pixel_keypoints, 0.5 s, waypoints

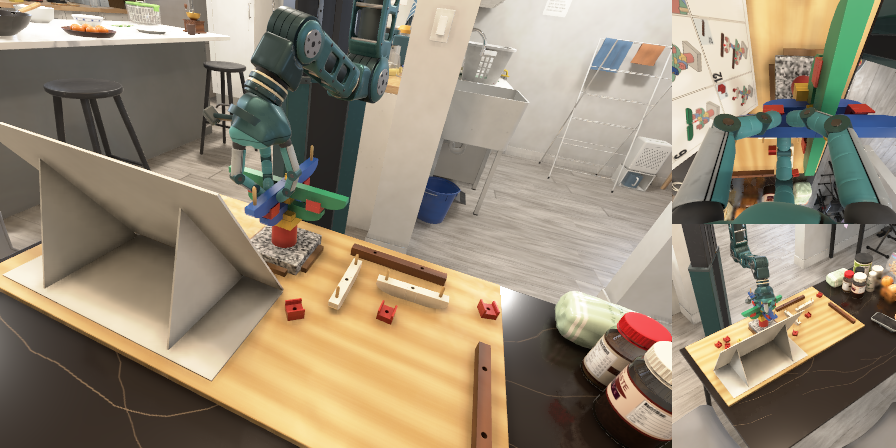R -117 -57 574, -1 83 56, 77 -35 53, 15, tips 0 -13 149, 11 6 149, -20 11 153. Base. Camera 444, 12 -84 -54

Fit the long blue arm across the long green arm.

R425351502427455509438450495t500505497i490495494m520488489 B500500500
